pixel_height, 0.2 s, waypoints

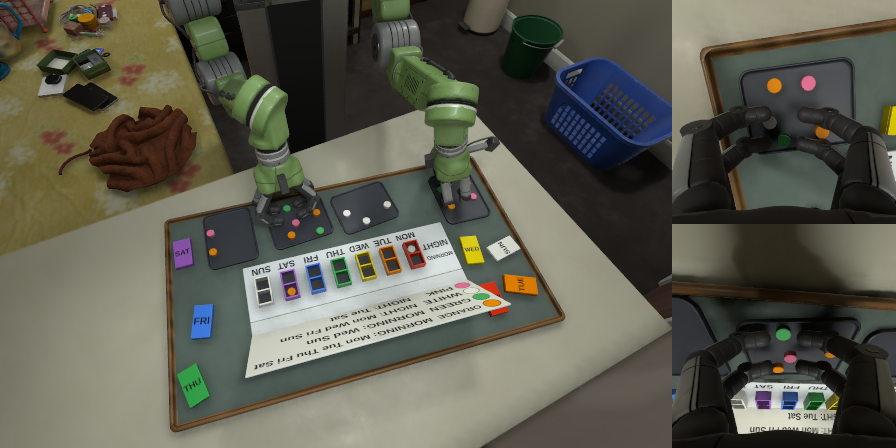R -97 649 384, 10 96 -26, 94 0 35, 25, tips 18 -20 131, 18 21 131, -18 20 131, -18 -20 131. L 259 648 457, 27 96 3, 10 0 -100, 24, tips 18 20 131, 18 -20 130, -18 -21 130, -18 21 130. Base. Camera 666, 0 87 49, 100 0 0

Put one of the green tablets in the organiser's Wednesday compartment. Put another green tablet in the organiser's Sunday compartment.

R289216014500500500499t500500500i500500500m500500500r500500500 L448188014500500500499t500501501i500500500m500500500r500500500 B500500500
